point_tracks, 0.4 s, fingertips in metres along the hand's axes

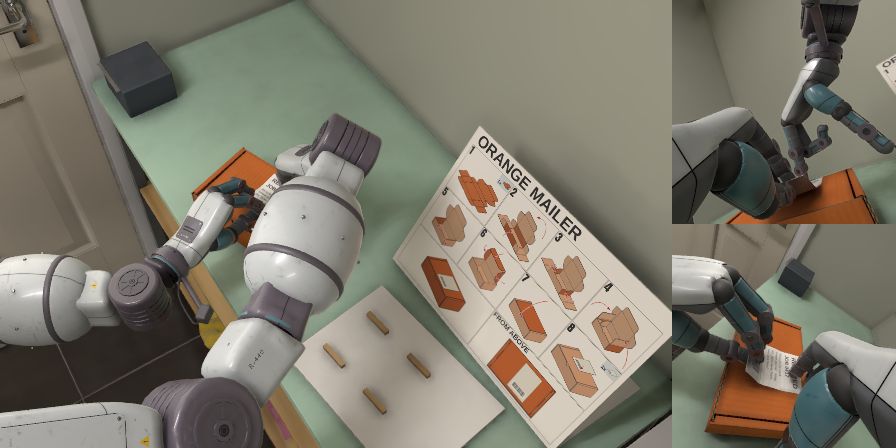R -55 -27 1299, 5 65 76, -53 -63 57, 84, tips 21 -14 152, 21 127 154, 9 55 93. L -146 -23 1293, 52 -16 84, -20 93 31, 0, tips 22 -49 153, 30 -65 154, 6 -70 155. Base. Camera 1932, 0 -58 -81
0: (297.3, 158.5, 1.208)
1: (319.0, 226.6, 1.269)
2: (288.7, 189.8, 1.329)
3 thumb: (0.021, -0.014, 0.152)
4 index: (0.021, 0.127, 0.154)
5 middle: (0.009, 0.055, 0.093)
10: (205.1, 220.7, 1.192)
11: (250.0, 214.9, 1.296)
12: (251.9, 204.1, 1.290)
13 thumb: (0.022, -0.049, 0.153)
14 index: (0.030, -0.065, 0.154)
15 middle: (0.006, -0.070, 0.155)
base: (0.000, 0.000, 0.000)

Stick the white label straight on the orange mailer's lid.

0: (297.6, 162.5, 1.217)
1: (319.1, 229.9, 1.278)
2: (289.0, 193.1, 1.338)
4 index: (0.021, 0.130, 0.152)
10: (205.1, 220.7, 1.192)
11: (249.9, 214.9, 1.296)
12: (251.9, 204.1, 1.289)
13 thumb: (0.024, -0.054, 0.152)
14 index: (0.029, -0.061, 0.153)
15 middle: (0.006, -0.069, 0.154)
